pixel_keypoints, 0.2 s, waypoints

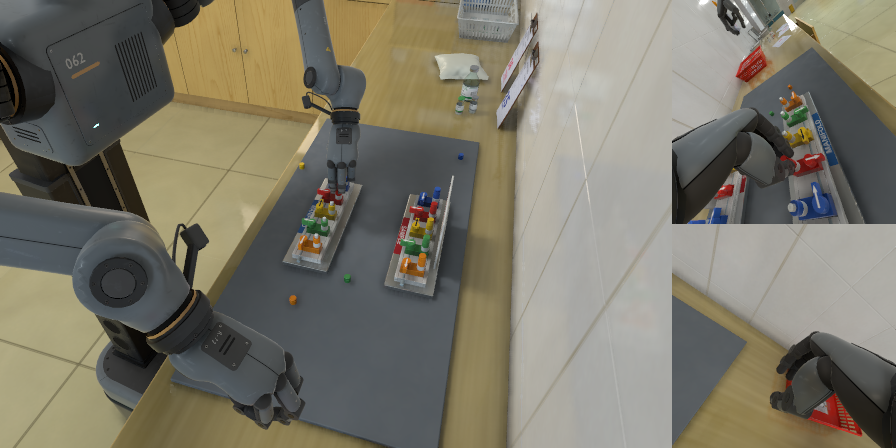R -83 195 527, 1 72 69, 93 25 -28, 28, tips 17 24 123, 25 68 125, 6 69 124, -13 40 67. L 3 -92 1062, 1 74 68, 3 -68 74, 4, tips 17 -35 123, 24 -54 124, 6 -58 124, -14 -43 56. Base. Camera 755, 0 -72 -69

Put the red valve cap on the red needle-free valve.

R412666501407742502447766500t500500500i500500500m500500500r500500500 L501373499500433502500446498t500503500i500497500m500497500r500500500 B500500500
